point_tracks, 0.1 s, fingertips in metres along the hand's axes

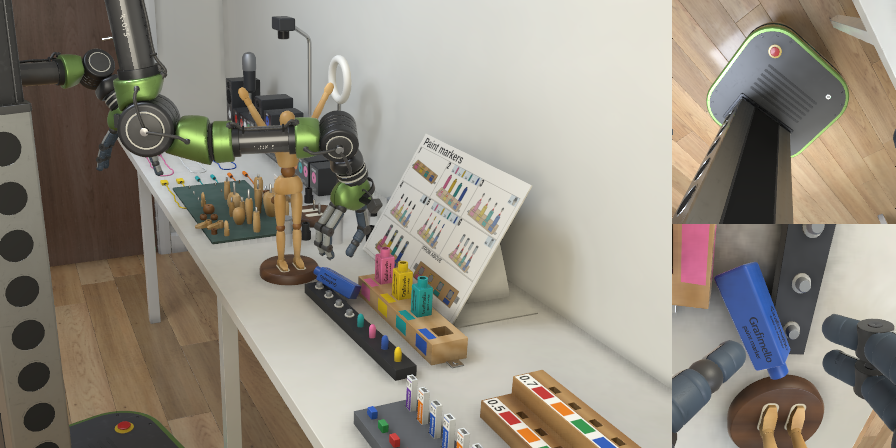R 6 50 1600, -22 95 23, -73 -1 -68, 45, tips 0 -31 145, 12 30 147, -12 30 147. L -485 -135 1914, -1 94 34, 95 11 -28, 126, tips 0 75 145, 12 -74 147, -12 -74 147. Base. Camera 697, 1 -94 -34
0: (352.1, 190.2, 1.572)
1: (350.0, 248.2, 1.622)
2: (326.0, 248.7, 1.578)
3 thumb: (0.000, -0.031, 0.145)
4 index: (0.012, 0.030, 0.147)
5 middle: (-0.012, 0.030, 0.147)
10: (125.2, 115.4, 1.873)
11: (156.8, 168.5, 1.893)
12: (102.1, 162.7, 1.934)
13 thumb: (0.000, 0.075, 0.145)
14 index: (0.012, -0.074, 0.147)
15 middle: (-0.012, -0.074, 0.147)
base: (0.000, 0.000, 0.000)

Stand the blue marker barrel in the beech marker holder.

0: (350.8, 192.5, 1.605)
1: (346.4, 250.0, 1.651)
2: (326.4, 250.5, 1.601)
10: (125.1, 115.3, 1.873)
11: (156.7, 168.5, 1.893)
12: (102.0, 162.7, 1.934)
